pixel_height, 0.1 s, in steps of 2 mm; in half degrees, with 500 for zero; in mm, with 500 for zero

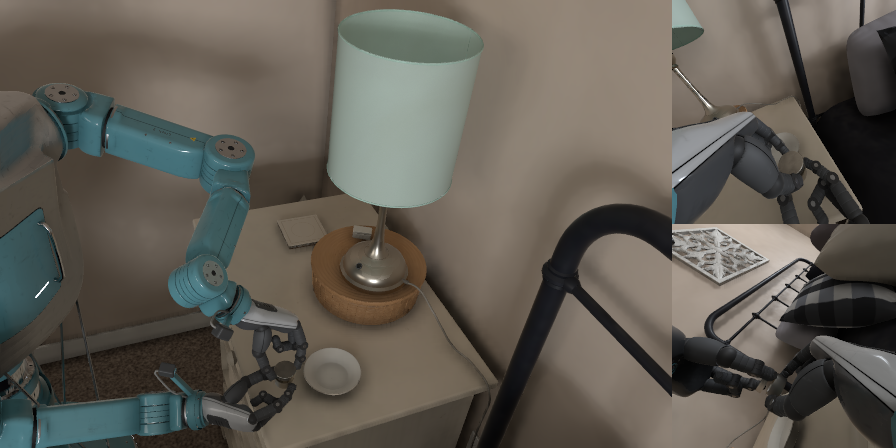R -28 838 634, 77 -24 60, 62 0 -79, 16, tips 17 25 124, 15 68 125, 6 45 63. L -24 809 641, 20 94 -29, -86 3 -50, 19, tips 15 -22 124, 16 -68 125, 6 -44 67. Camera 1702, 5 61 79, 100 -8 0

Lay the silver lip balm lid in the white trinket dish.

R281380432500500500485t500510498i501491498m500501499 L281358452500500500485t502476493i503522493m500500499
